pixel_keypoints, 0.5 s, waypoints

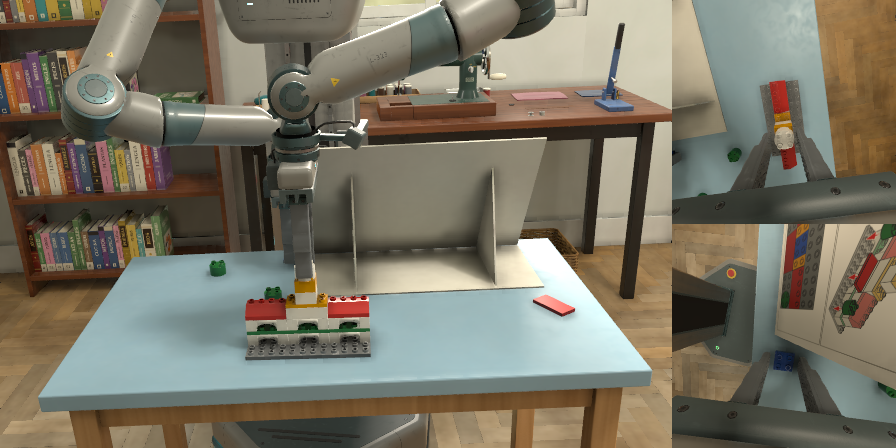R -90 56 1377, 4 93 36, -4 36 -93, 46. L -47 59 1026, 5 93 36, -3 36 -93, 40. Base. Camera 557, -5 -93 -36

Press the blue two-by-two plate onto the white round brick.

R451460502456539486454546517 L501407500505533497506508503 B500500500
